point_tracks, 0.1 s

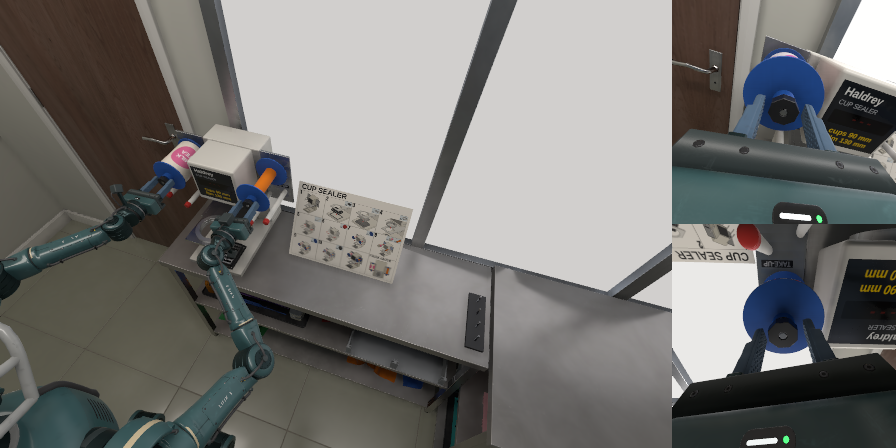R -276 -58 1037, 32 -72 61, -92 -9 37, 49. L -569 -138 1094, 31 -72 62, 95 20 -24, 49. Base. Camera 1077, 3 -64 -76
0: (226.3, 233.0, 0.964)
1: (255.7, 205.4, 1.024)
2: (237.5, 203.8, 1.050)
10: (137.3, 206.2, 1.020)
11: (170.9, 182.9, 1.086)
12: (153.6, 179.3, 1.103)
base: (0.000, 0.000, 0.000)

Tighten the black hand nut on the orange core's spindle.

0: (226.5, 233.0, 0.964)
1: (253.0, 201.7, 1.015)
2: (240.5, 207.4, 1.060)
10: (137.5, 206.3, 1.021)
11: (167.9, 179.1, 1.075)
12: (156.5, 183.0, 1.114)
